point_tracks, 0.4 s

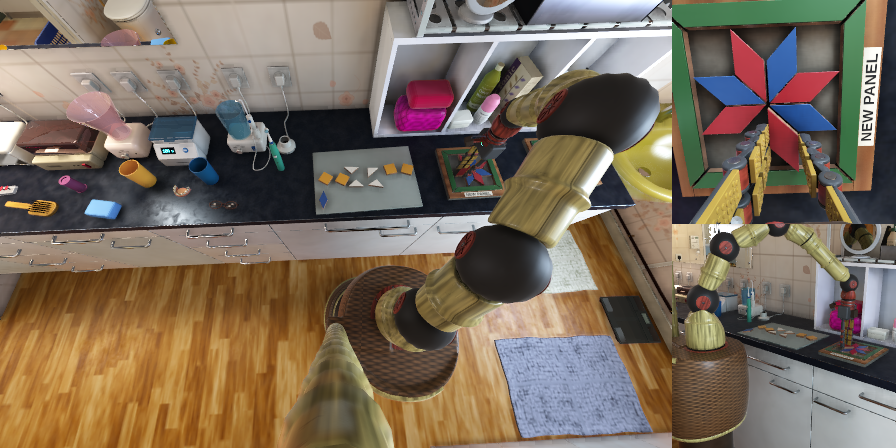R 520 -219 900, 0 36 93, 7 93 -36, 31. Camera 812, 0 -36 -93
0: (483.0, 148.5, 0.788)
1: (462.8, 163.2, 0.909)
2: (466.2, 173.9, 0.891)

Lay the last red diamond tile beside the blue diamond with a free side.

0: (481.4, 150.2, 0.797)
1: (461.8, 164.9, 0.917)
2: (464.9, 174.7, 0.900)
